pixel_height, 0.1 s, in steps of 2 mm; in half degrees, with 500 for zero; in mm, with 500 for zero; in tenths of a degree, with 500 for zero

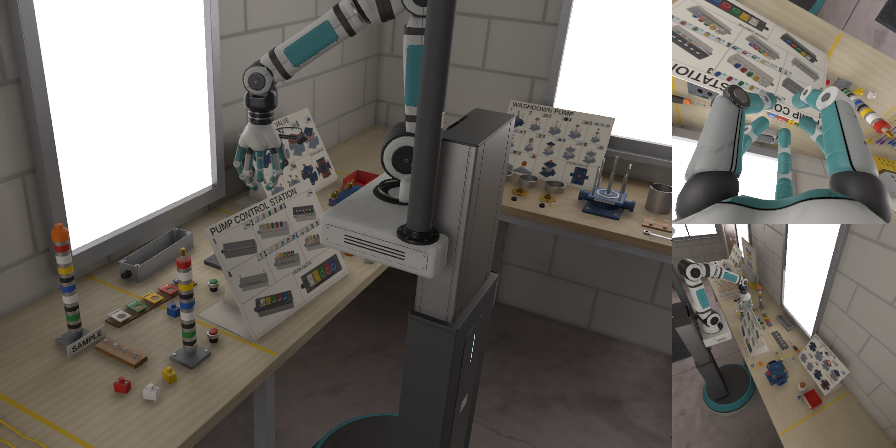R -158 603 1476, -1 100 0, -89 -1 -46, 41, tips 0 -28 146, 27 -8 146, 17 23 147, -16 23 146, -28 -9 147. Base. Camera 1744, 2 43 90, 100 -4 0

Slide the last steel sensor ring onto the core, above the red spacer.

R273179563501500500500t500500500i500500500m501500500r499501500l500500500 B500500500
